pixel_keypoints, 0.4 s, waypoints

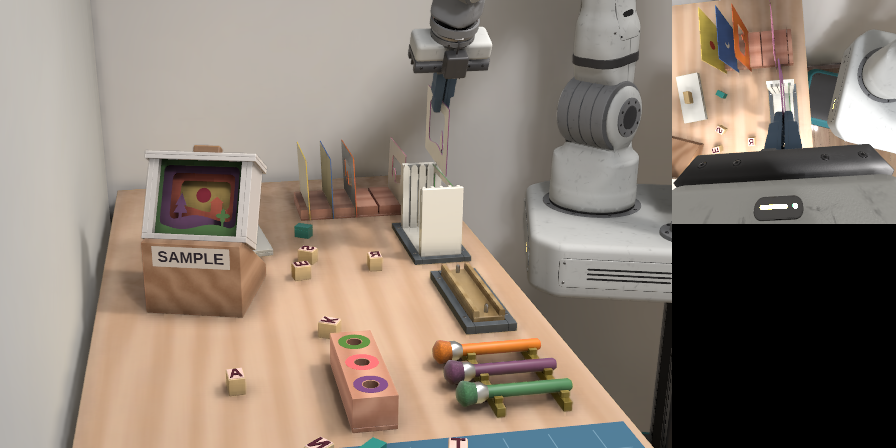R 159 -185 1488, -6 71 71, 99 -6 15, 1. Camera 1364, -1 -94 -34

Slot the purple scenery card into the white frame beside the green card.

R614225498595324498612323498
